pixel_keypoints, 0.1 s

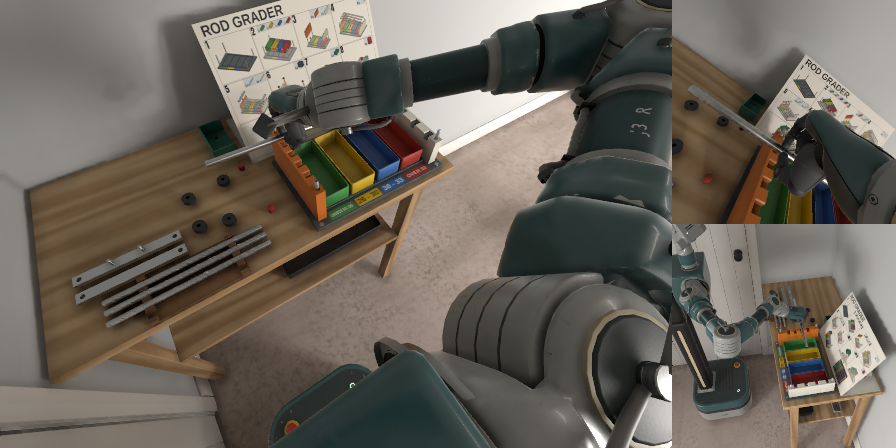R -98 -168 577, -18 37 91, -54 -81 22, 1, tips 18 35 106, 18 57 108, 6 45 63, -10 43 57, -22 42 51. Base. Head -32 59. Camera 564, 0 -52 -85

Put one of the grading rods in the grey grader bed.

R475278555471355545466347543t500503498i500497498m500499500r500500500l501499501 B500500500
